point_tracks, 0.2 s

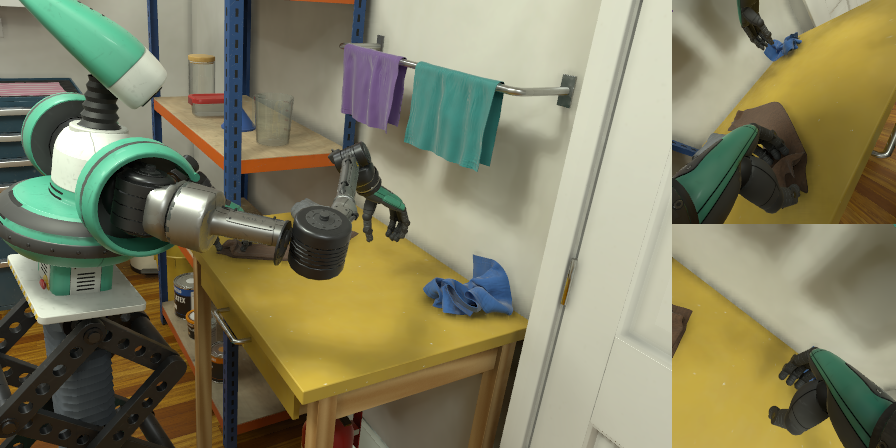R 102 24 1378, -8 92 38, 87 -12 47, 40, tips 15 19 124, 21 74 125, 4 74 125, -12 75 122, -28 76 110. L -262 56 1498, 1 92 39, -100 2 -2, 45, tips 15 -17 124, 21 -76 125, 4 -78 125, -13 -75 122, -28 -76 109. Base. Camera 1515, 7 -92 -38
0: (384.9, 184.2, 1.332)
1: (368.3, 235.1, 1.364)
2: (390.0, 231.7, 1.392)
3: (0.015, 0.019, 0.124)
4: (0.021, 0.074, 0.125)
5: (0.004, 0.074, 0.125)
6: (-0.012, 0.075, 0.122)
7: (-0.028, 0.076, 0.110)
10: (227.0, 200.4, 1.451)
11: (217.6, 245.4, 1.497)
12: (243.7, 244.9, 1.499)
13: (0.015, -0.017, 0.124)
14: (0.021, -0.076, 0.125)
15: (0.004, -0.078, 0.125)
16: (-0.013, -0.075, 0.122)
17: (-0.028, -0.076, 0.109)
base: (0.000, 0.000, 0.000)

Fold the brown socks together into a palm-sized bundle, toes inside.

0: (385.3, 184.3, 1.333)
1: (368.6, 235.2, 1.364)
2: (390.2, 231.8, 1.392)
10: (228.1, 201.7, 1.453)
11: (222.9, 246.6, 1.499)
12: (241.2, 246.1, 1.500)
13: (0.016, -0.032, 0.122)
14: (0.021, -0.070, 0.124)
15: (0.004, -0.074, 0.124)
16: (-0.013, -0.072, 0.122)
17: (-0.028, -0.075, 0.109)
